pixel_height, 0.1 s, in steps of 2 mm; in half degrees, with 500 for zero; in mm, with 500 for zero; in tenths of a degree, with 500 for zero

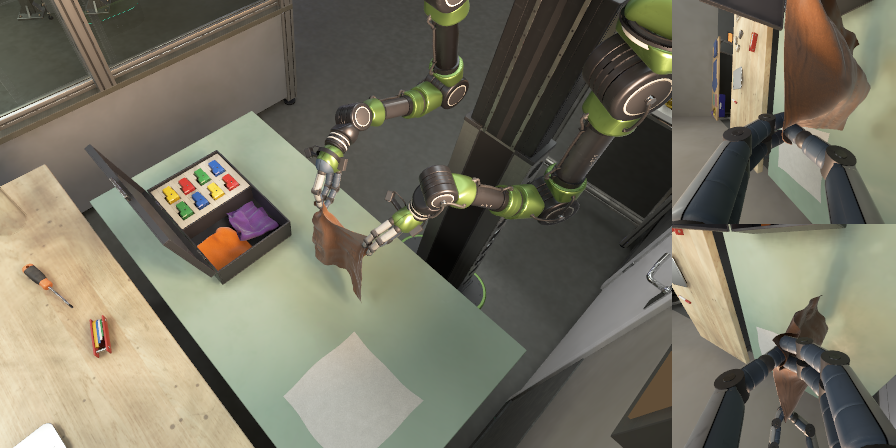R -9 947 697, -18 81 -56, 55 55 63, 0, tips 0 -5 146, 12 4 147, -12 4 147. L 114 948 563, -74 59 -33, 45 79 42, 0, tips 0 8 146, 12 -1 148, -12 -4 148. Base. Camera 2084, 2 83 55, 100 -3 0

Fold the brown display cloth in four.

R321201569t500508496i500493497m500493497 L370246568t500491496i500507497m500508497 B500500500
